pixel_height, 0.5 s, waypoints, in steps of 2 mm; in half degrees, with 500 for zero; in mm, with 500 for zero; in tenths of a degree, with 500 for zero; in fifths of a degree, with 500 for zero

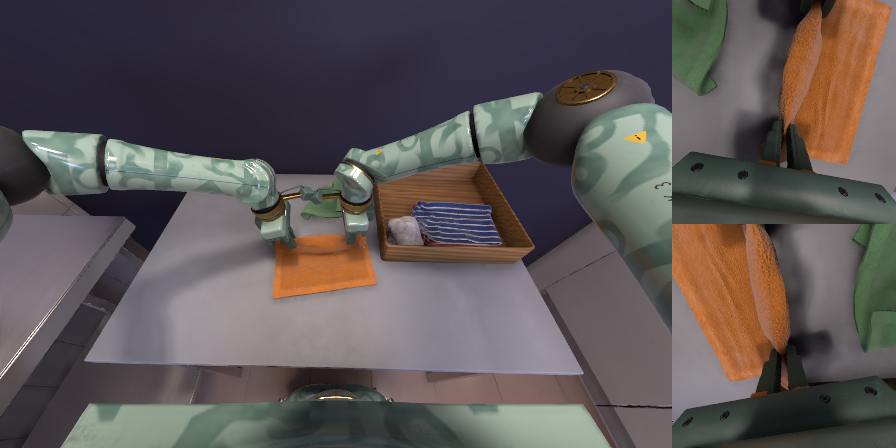R 38 487 336, -3 100 -4, -10 3 99, 10. L -115 487 322, 20 98 -1, 10 -3 -99, 9. Base. Head 0 52. Camera 1337, 0 79 62, 100 0 0

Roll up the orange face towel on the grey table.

R351239427518500501495 L290243427518500502495 B500500500 E501500
